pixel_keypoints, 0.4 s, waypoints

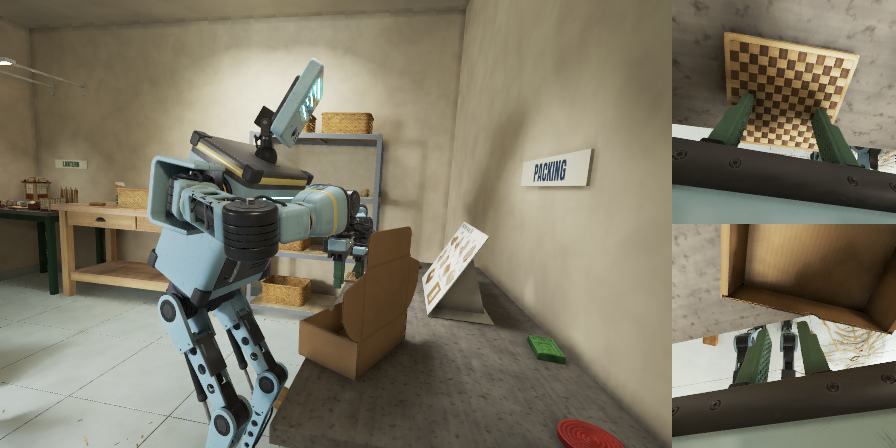R 7 152 846, -5 99 13, -18 12 -98, 30. L 100 210 1344, -5 99 12, -26 11 -96, 65. Base. Camera 391, 5 -99 -12

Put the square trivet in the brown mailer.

R504517500 L521535486518582481522573491 B500500500
